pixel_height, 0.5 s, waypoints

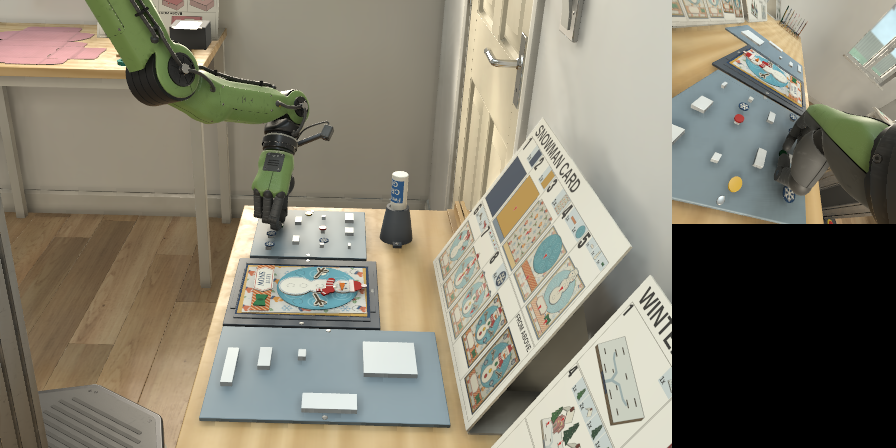R -92 646 1270, -2 100 -6, -19 -6 -98, 1, tips 17 35 106, 18 58 108, 7 44 71, -10 40 63. Base. Camera 645, 1 45 89, 100 -2 0

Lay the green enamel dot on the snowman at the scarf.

R277215021500498498499t501503499i501496498m500500496r500501497 B500500500
